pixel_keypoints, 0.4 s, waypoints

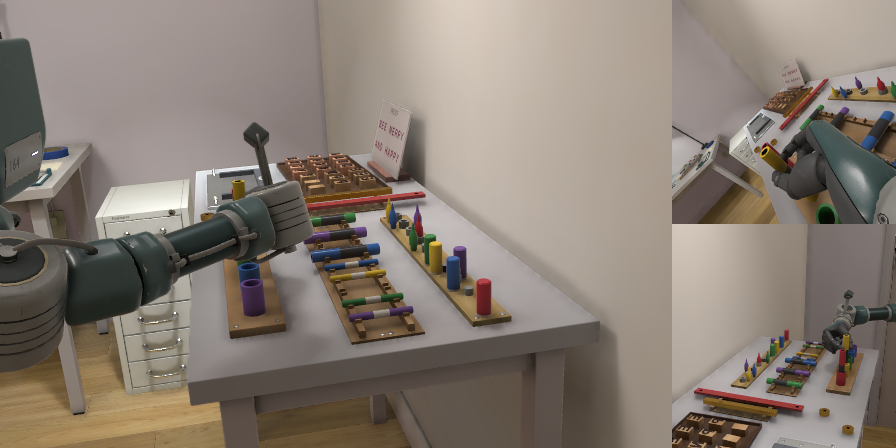R -141 -28 1031, -71 11 69, 66 -24 71, 5, tips 15 33 124, 16 60 125, 7 45 63, -10 43 56, -22 42 51. Base. Camera 1177, -7 -95 -30

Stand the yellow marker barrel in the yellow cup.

R459464503402483505411478501t501510497i501491497m500499500r500499500l500500500 B500501500
